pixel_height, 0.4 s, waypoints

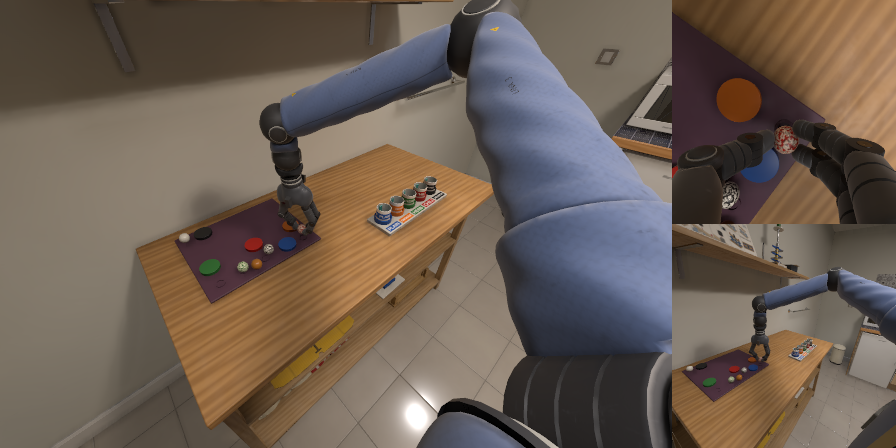R -119 564 660, 4 100 8, 95 -2 -30, 18, tips 0 -21 176, 15 19 178, -15 20 178. Base. Head -24 40. Camera 626, 0 64 76, 100 0 0

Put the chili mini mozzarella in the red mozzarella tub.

R300222073490500502485t500506498i500495499m500494498 B500500500
